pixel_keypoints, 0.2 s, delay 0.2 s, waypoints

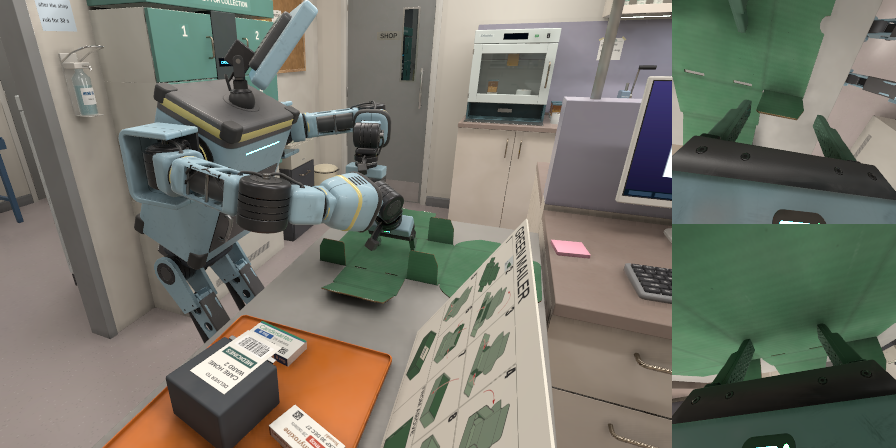R 164 56 1095, 25 54 80, -91 -16 39, 89. L 87 -59 1200, 0 92 40, -91 -17 38, 88. Base. Camera 506, -1 -92 -40

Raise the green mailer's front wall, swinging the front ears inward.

R552497504577538504540529503 L533430504 B500500500
